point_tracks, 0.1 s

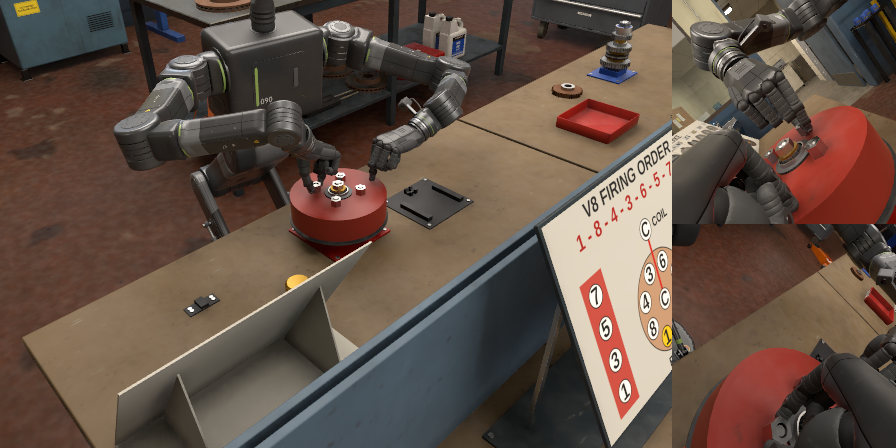R -45 -89 1317, 3 81 59, 58 -49 65, 8, tips 15 31 124, 15 62 125, 6 45 63, -10 43 56, -22 41 51. L 88 -110 1357, -37 88 29, 74 9 67, 0, tips 21 -44 81, 17 -48 124, 6 -44 74, -10 -40 66, -22 -39 60. Base. Camera 1639, -3 -81 -58
0: (311.8, 135.0, 1.247)
1: (311.0, 186.0, 1.308)
2: (318.4, 180.4, 1.326)
3: (0.015, 0.031, 0.124)
4: (0.015, 0.062, 0.125)
5: (0.006, 0.045, 0.063)
6: (-0.010, 0.043, 0.056)
7: (-0.022, 0.041, 0.051)
10: (394.4, 126.7, 1.322)
11: (376.4, 175.7, 1.364)
12: (370.4, 174.5, 1.350)
13: (0.021, -0.044, 0.081)
14: (0.017, -0.048, 0.124)
15: (0.006, -0.044, 0.074)
16: (-0.010, -0.040, 0.066)
17: (-0.022, -0.039, 0.060)
base: (0.000, 0.000, 0.000)

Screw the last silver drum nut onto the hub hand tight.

0: (311.9, 135.1, 1.246)
1: (310.8, 186.2, 1.307)
2: (318.8, 180.3, 1.326)
3: (0.015, 0.030, 0.124)
4: (0.015, 0.064, 0.125)
6: (-0.010, 0.043, 0.055)
7: (-0.021, 0.041, 0.051)
10: (394.5, 126.9, 1.322)
11: (376.5, 175.9, 1.364)
12: (370.5, 174.6, 1.351)
13: (0.022, -0.045, 0.081)
14: (0.017, -0.047, 0.124)
